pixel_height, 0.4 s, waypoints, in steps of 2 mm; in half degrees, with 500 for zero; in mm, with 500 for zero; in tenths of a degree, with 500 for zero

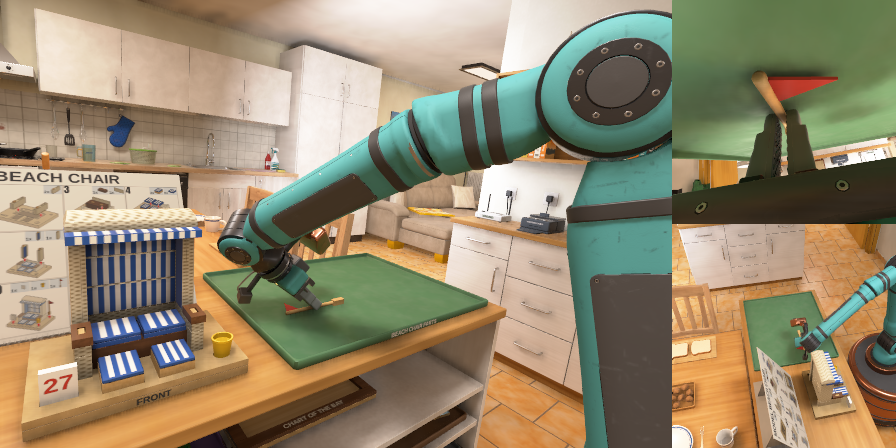R -22 313 737, 58 70 43, -60 0 80, 7. Base. Camera 1136, 2 18 98, 100 -9 0

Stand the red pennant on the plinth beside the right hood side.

R312298415500499500493 B500499500
